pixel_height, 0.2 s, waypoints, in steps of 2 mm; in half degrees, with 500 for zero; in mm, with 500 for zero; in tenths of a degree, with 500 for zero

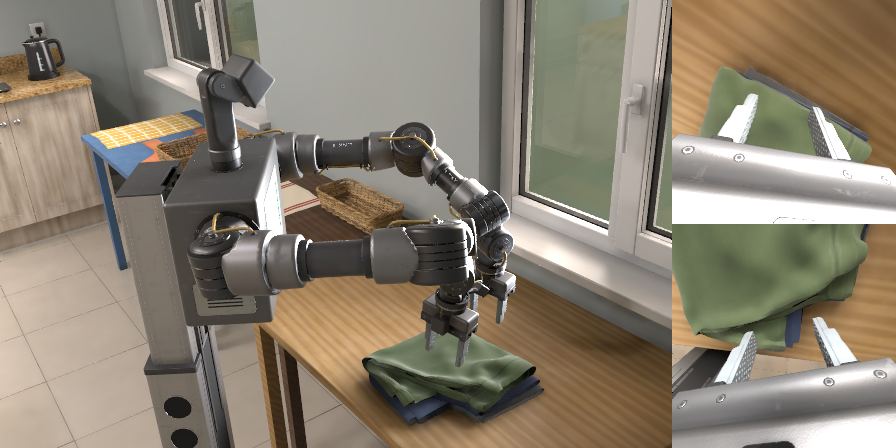R 162 934 1294, -11 99 8, 74 14 -66, 66. L 286 961 1482, -3 99 12, 74 10 -66, 60. Base. Camera 1836, -3 43 90, 100 8 0

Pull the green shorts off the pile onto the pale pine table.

R426347446496508496500 L475310436496508496500 B500500500
